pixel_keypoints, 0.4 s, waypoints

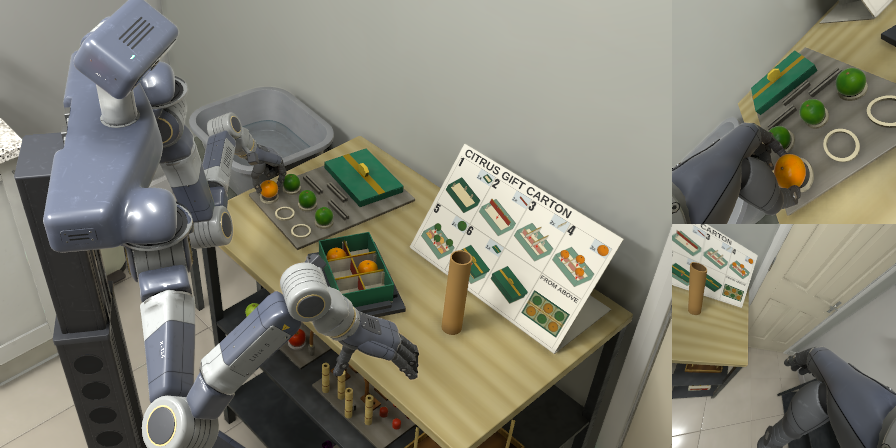R 63 238 1406, -1 76 65, 99 -9 12, 96, tips 15 -12 123, 21 106 124, 4 106 125, -13 107 122, -28 104 102. L -181 -104 2262, -4 77 63, -86 30 -42, 27, tips 15 -18 124, 16 -76 125, 6 -44 69, -10 -41 61, -21 -40 55. Base. Camera 2335, 0 -76 -65

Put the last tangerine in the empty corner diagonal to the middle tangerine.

R539636500502716500570704500 L434356474429417476439412473t501484497i501516497m500500495r500499495l500498497 B500500500
